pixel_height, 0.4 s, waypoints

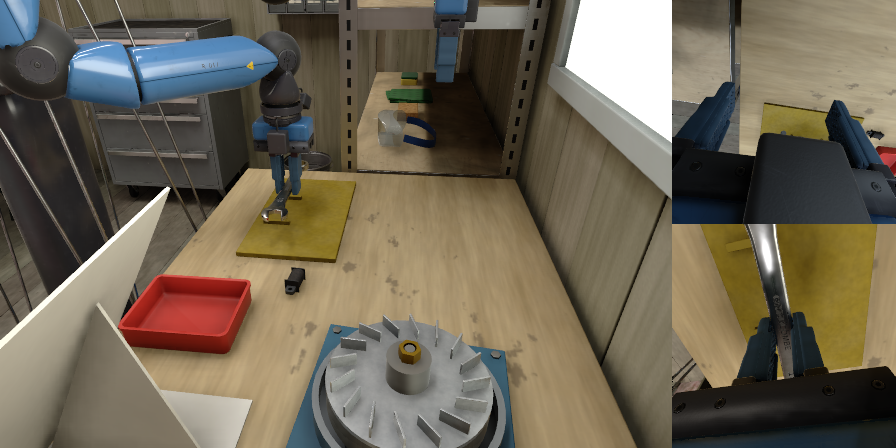R -95 348 738, 0 100 1, 99 0 -16, 19. L 191 170 840, 0 100 0, -16 0 -99, 94. Base. Camera 424, -1 50 86, 100 2 0

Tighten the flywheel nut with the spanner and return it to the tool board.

R325209094499496498481 L443068254 B500500500
